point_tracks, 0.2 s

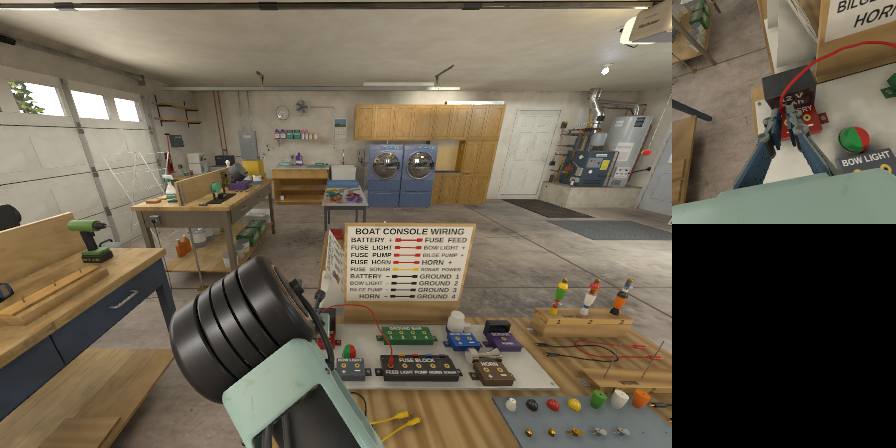R -65 337 794, 1 40 92, 100 1 -1, 10. Base. Camera 684, 0 -94 -34
0: (311.8, 324.5, 0.684)
1: (310.8, 325.0, 0.794)
2: (320.0, 325.1, 0.793)
base: (0.000, 0.000, 0.000)

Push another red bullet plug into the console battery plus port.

0: (311.8, 327.3, 0.684)
1: (312.4, 327.0, 0.794)
2: (318.4, 327.1, 0.794)
